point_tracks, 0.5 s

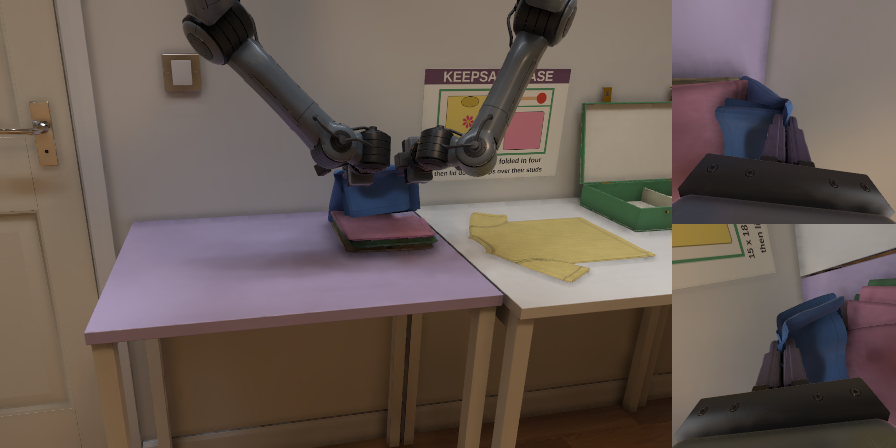R 157 -129 1258, -18 9 98, 7 99 -8, 8. L 31 -121 1233, -18 9 98, -7 -99 8, 7. Base. Camera 455, 1 -94 -33
0: (419.8, 157.4, 1.140)
1: (401.9, 162.0, 1.259)
2: (402.8, 174.0, 1.257)
10: (360.6, 159.7, 1.115)
11: (348.1, 164.5, 1.234)
12: (349.0, 176.1, 1.232)
base: (0.000, 0.000, 0.000)

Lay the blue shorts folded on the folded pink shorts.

0: (421.5, 170.1, 1.136)
1: (403.5, 167.4, 1.253)
2: (403.9, 178.2, 1.255)
10: (361.7, 172.0, 1.111)
11: (349.0, 169.4, 1.229)
12: (349.5, 180.4, 1.230)
